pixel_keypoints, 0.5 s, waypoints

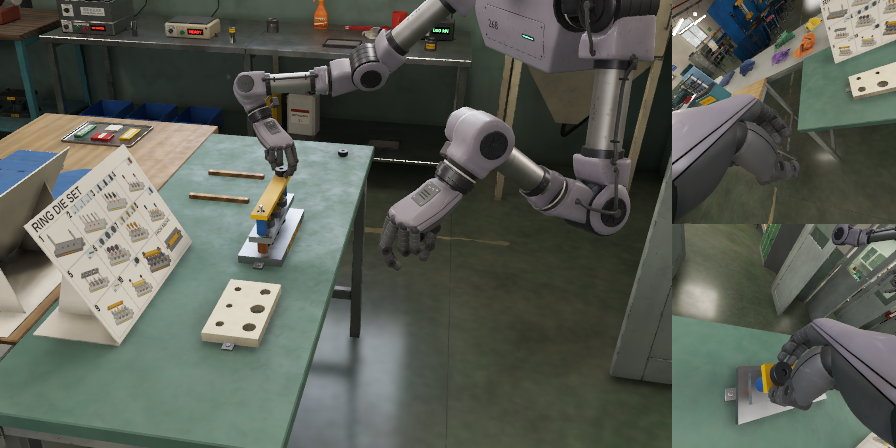R -145 -147 1747, -2 87 49, 73 35 -60, 40, tips 14 19 124, 23 74 125, 5 74 125, -11 40 66, -27 38 59. L 118 52 1060, -1 88 48, 94 -16 31, 36, tips 15 -21 124, 23 -72 125, 5 -72 126, -11 -40 66, -27 -37 59. Base. Camera 869, 2 -88 -48

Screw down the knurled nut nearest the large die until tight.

R445355500444413500447422501t500510500i499493500m500493500r500500499l500500500 L576447500588542501555551500t500500500i500501500m500500500r500500500l500500500 B500500500
